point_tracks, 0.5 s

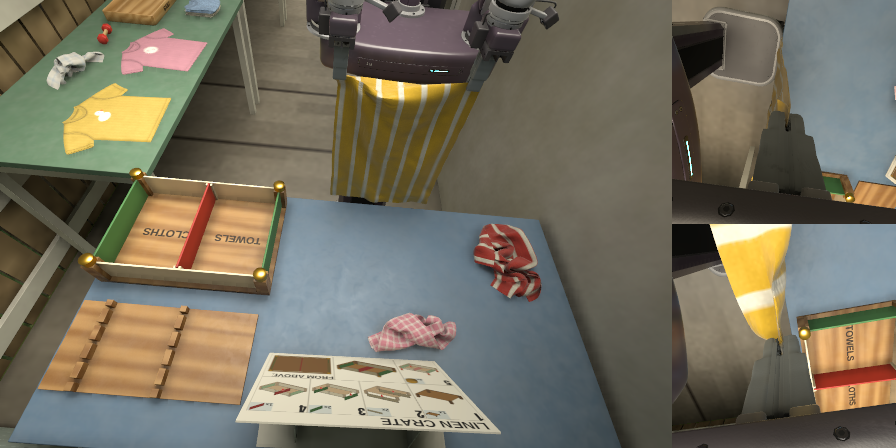R 8 -326 665, -7 54 84, -6 84 -55, 3. L 300 -304 673, -7 55 83, -6 83 -55, 2. Base. Camera 1644, 6 -55 -83
0: (343.9, 7.8, 0.565)
1: (339.2, 67.7, 0.672)
2: (338.6, 73.8, 0.659)
10: (501.9, 22.5, 0.573)
11: (474.3, 85.7, 0.667)
12: (472.4, 79.6, 0.679)
base: (0.000, 0.000, 0.000)

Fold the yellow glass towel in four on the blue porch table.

0: (343.9, 7.6, 0.565)
1: (339.2, 67.1, 0.672)
2: (338.5, 73.9, 0.658)
10: (501.8, 22.2, 0.573)
11: (474.2, 85.1, 0.667)
12: (472.5, 79.7, 0.679)
